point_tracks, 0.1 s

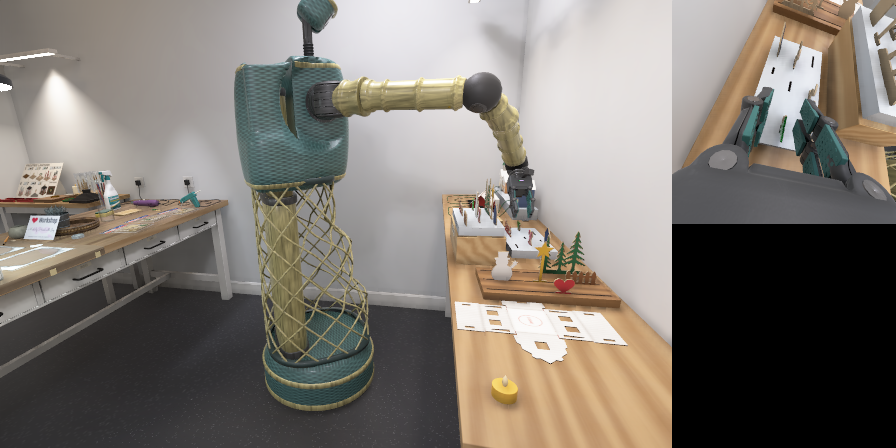R 690 -51 1297, -16 85 -51, -97 -2 25, 38. Base. Camera 434, -5 -96 -27
0: (518.6, 183.5, 1.358)
1: (530.9, 209.3, 1.289)
2: (513.6, 209.1, 1.304)
base: (0.000, 0.000, 0.000)

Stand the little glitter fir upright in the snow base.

0: (518.3, 183.2, 1.358)
1: (530.6, 209.0, 1.290)
2: (513.2, 208.8, 1.304)
